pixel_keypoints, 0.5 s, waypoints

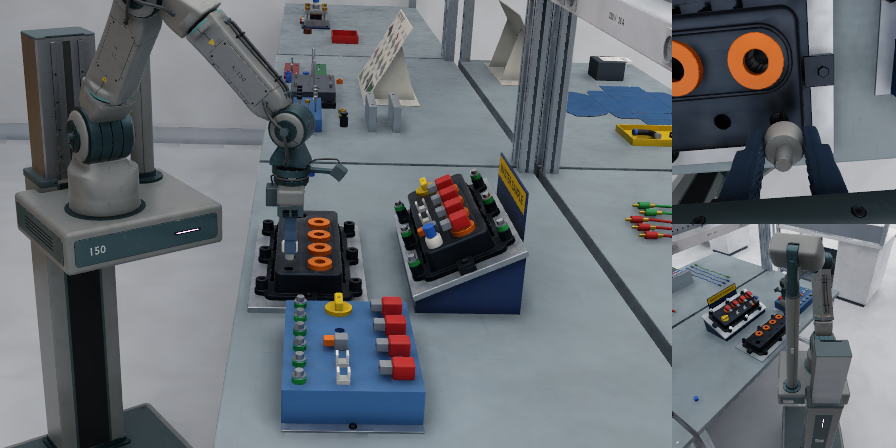R -84 36 1754, -3 93 36, 3 36 -93, 28. Base. Camera 780, 3 -93 -36

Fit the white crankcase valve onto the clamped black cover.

R454440506453526502452537508 B500500500
